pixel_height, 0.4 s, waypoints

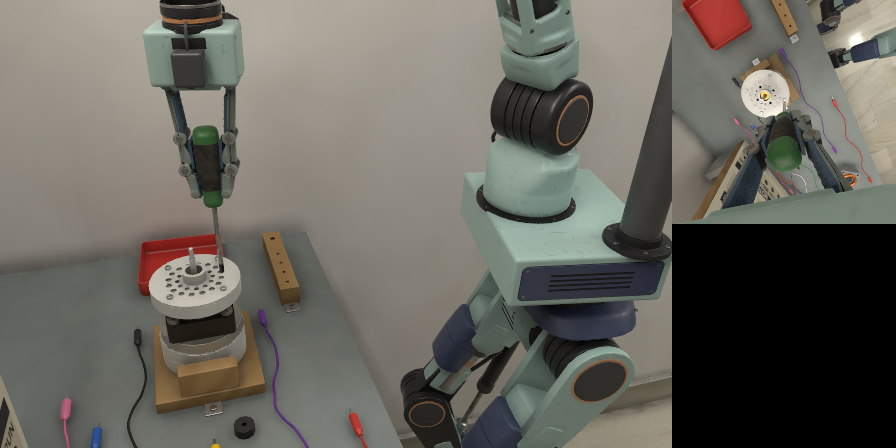R -153 325 662, 0 100 -1, 100 0 1, 26. Base. Camera 642, 0 51 86, 100 0 0

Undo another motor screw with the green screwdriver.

R211190302500493500474 B500500500
